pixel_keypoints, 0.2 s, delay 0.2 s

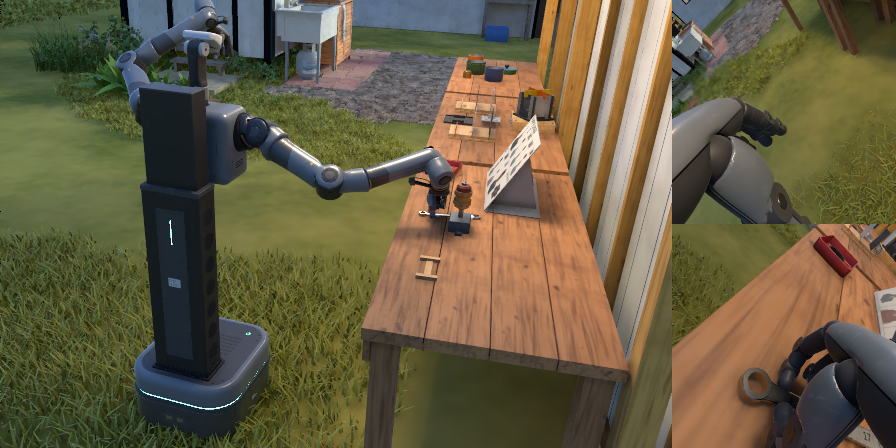R 333 -28 2231, -3 92 39, 22 -38 90, 4, tips 17 30 107, 25 57 109, 6 44 65, -13 41 58. L -463 -686 2637, -4 91 40, -31 37 -88, 96, tips 17 13 122, 29 -106 123, 6 -107 125, -18 -107 121. Base. Camera 1719, 4 -91 -41

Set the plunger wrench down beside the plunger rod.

R593436504589485506590484502t501503499i500497499m500500500r500500500 L385203500 B500500500
